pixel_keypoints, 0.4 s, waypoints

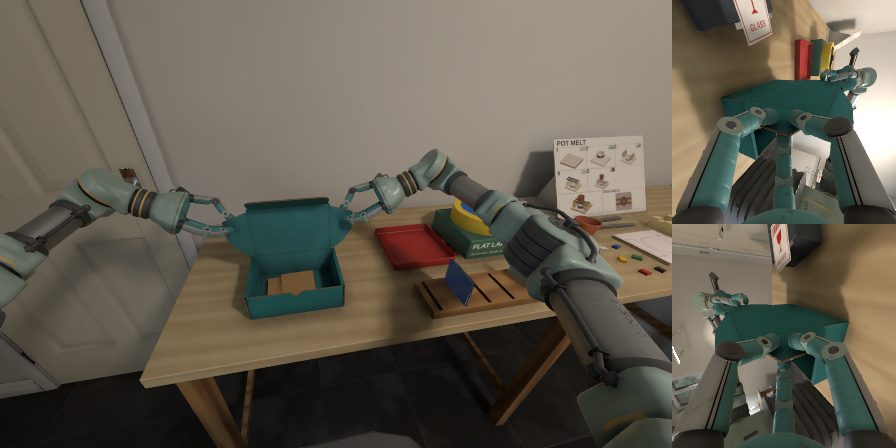R 27 -24 632, -88 45 18, 46 88 8, 13, tips 0 -15 147, 13 7 147, -12 7 147. L -257 4 588, 85 28 44, 29 -96 3, 14, tips 0 15 147, 15 -8 147, -12 -7 147. Camera 481, 0 -85 -52

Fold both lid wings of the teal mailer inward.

R552452500508479501512490500t500508500i497497499m503498499 L334478500393496500390507501t500491500i493503500m503502500
